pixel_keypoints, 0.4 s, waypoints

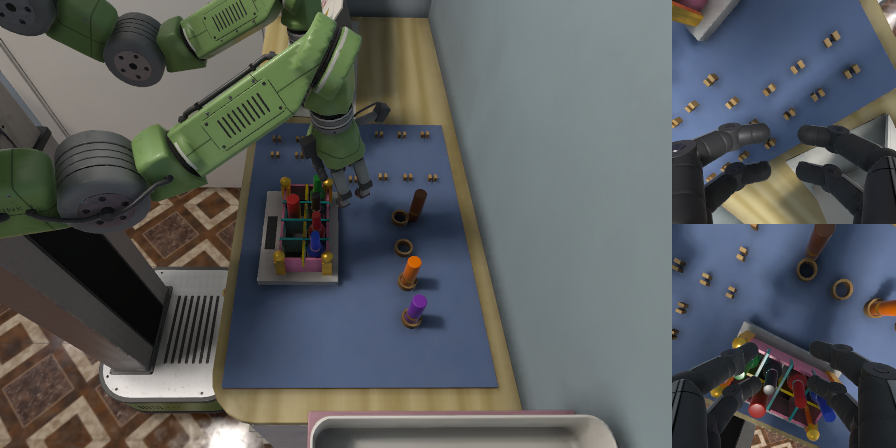R 8 -71 696, 9 50 86, 48 73 -48, 45, tips 18 -30 146, 18 31 146, -18 30 146, -18 -30 146. L -36 -247 850, 12 55 83, -76 -48 43, 21, tips 18 18 130, 18 -19 131, -18 -19 131, -18 19 131. Base. Camera 1570, 2 -55 -83

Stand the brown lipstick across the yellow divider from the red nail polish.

R564366529550415526572456524t500500500i500500500m500500500r500500500 L473247499474317501490330498t500500500i500500500m500499500r500501499 B499500500
